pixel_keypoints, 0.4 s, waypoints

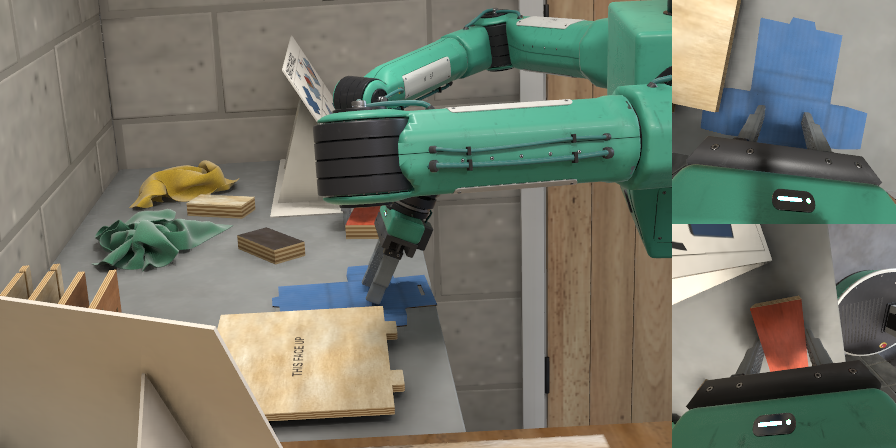R 53 -8 1904, 6 95 30, 98 -1 -17, 57. L 53 89 1597, -37 90 25, -6 -29 95, 55. Base. Camera 582, -6 -95 -30

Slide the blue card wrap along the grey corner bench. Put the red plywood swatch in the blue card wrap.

R527390501511493500550492501 L547470530513566530518593528 B500500500
